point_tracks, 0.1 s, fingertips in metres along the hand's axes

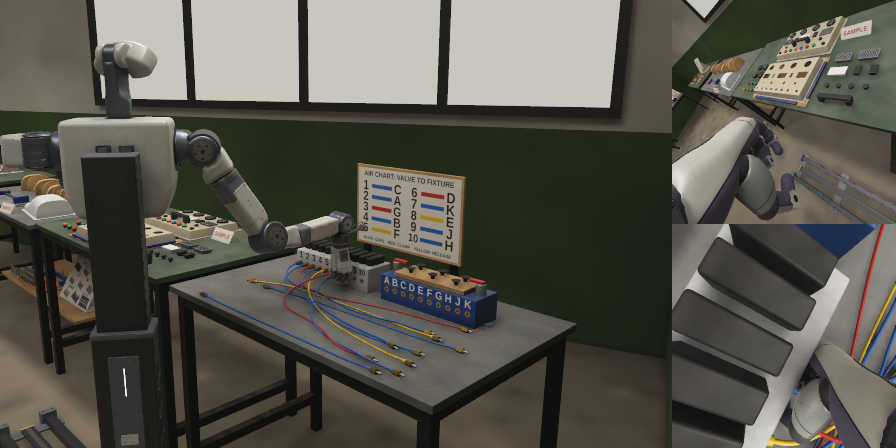R -1 194 2262, -38 61 69, 43 78 -45, 1, tips 17 36 104, 19 58 108, 7 45 63, -10 43 56, -22 42 51. L -925 -88 2212, 0 97 22, 15 22 -96, 15, tips 17 -25 106, 17 -68 107, 6 -44 74, -10 -40 66, -21 -39 60. Base. Camera 728, 0 -97 -22
0: (347.7, 257.2, 2.178)
1: (333.5, 273.9, 2.266)
2: (336.0, 278.6, 2.257)
3 thumb: (0.017, 0.036, 0.104)
4 index: (0.019, 0.058, 0.108)
5 middle: (0.007, 0.045, 0.063)
6 ring: (-0.010, 0.043, 0.056)
7 little: (-0.022, 0.042, 0.051)
10: (71.3, 164.5, 2.186)
11: (73.3, 199.1, 2.195)
12: (75.8, 197.2, 2.230)
13 thumb: (0.017, -0.025, 0.106)
14 index: (0.017, -0.068, 0.107)
15 middle: (0.006, -0.044, 0.074)
16 ring: (-0.010, -0.040, 0.066)
17 little: (-0.021, -0.039, 0.060)
base: (0.000, 0.000, 0.000)

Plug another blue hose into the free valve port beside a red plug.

0: (348.2, 257.2, 2.178)
1: (333.9, 273.9, 2.266)
2: (336.5, 278.7, 2.256)
3 thumb: (0.017, 0.034, 0.105)
4 index: (0.018, 0.060, 0.108)
6 ring: (-0.011, 0.043, 0.056)
7 little: (-0.021, 0.041, 0.051)
10: (71.5, 164.5, 2.185)
11: (73.5, 199.0, 2.195)
12: (76.0, 197.1, 2.230)
13 thumb: (0.016, -0.025, 0.106)
14 index: (0.017, -0.069, 0.107)
15 middle: (0.006, -0.044, 0.075)
